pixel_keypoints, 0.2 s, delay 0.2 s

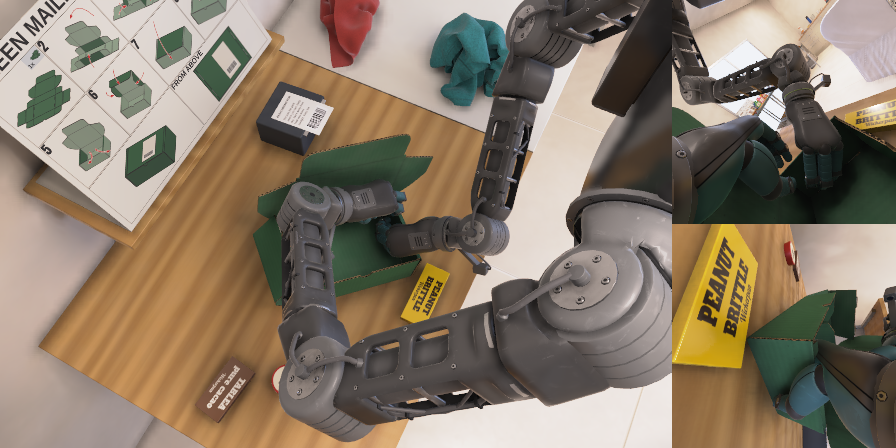R 117 15 1219, -24 -27 93, -93 33 -14, 4, tips 17 36 124, 20 56 124, 4 54 124, -12 53 120. L 90 -24 1149, 21 9 97, -93 34 17, 21, tips 15 -28 124, 24 -65 125, 7 -64 125, -10 -40 66. Base. Camera 1138, -4 -42 -91

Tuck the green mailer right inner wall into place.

R578539510561506508553511508t501522491i500490496m500498499r500500500 L536469502537485501554475502t500501500i499500500m500500499r500500500 B500500500
